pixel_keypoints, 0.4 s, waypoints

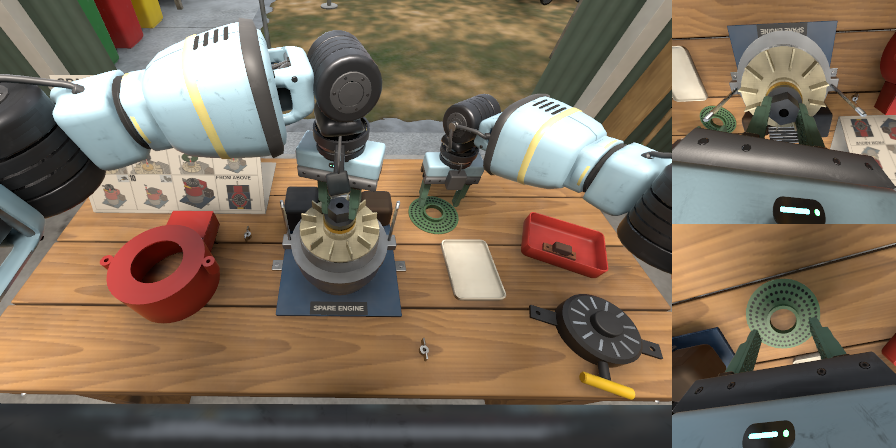R 239 -55 671, 1 62 78, 100 0 -1, 68. L 6 -27 471, 0 62 79, -96 -22 17, 34. Base. Head 0 52. Camera 545, 0 -62 -79

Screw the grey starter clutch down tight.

R617401500582463500620464500 L503382503485461515521484489 B500500500
